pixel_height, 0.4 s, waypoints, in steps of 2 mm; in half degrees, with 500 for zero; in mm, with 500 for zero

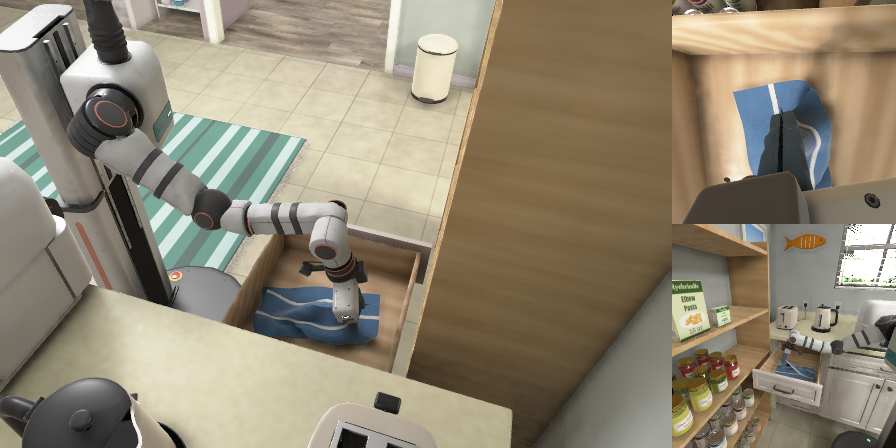R 72 878 645, 33 94 0, -2 0 -100, 1. Camera 1699, 2 70 71, 100 -3 0

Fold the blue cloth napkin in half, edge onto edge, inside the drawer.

R362292408495504497499
